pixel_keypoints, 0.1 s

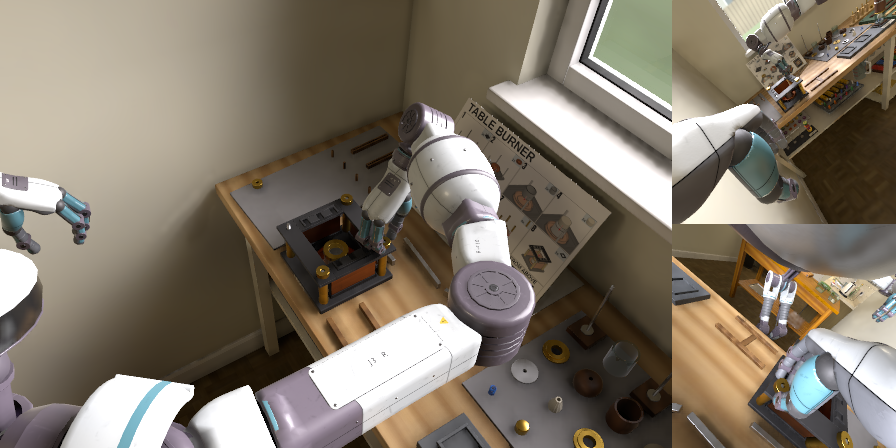R 102 30 1264, 0 66 75, -75 50 -44, 21, tips 22 37 153, 34 79 155, 9 77 155. L -520 28 1107, 1 66 75, -93 28 -23, 58, tips 21 -19 153, 30 -97 154, 6 -97 155. Base. Camera 1100, 0 -66 -75

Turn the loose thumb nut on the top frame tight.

R550463499552519495542523504t500508497i499493498m500496498 L195454499200530499241514498t500500500i501500500m500500499 B500500500
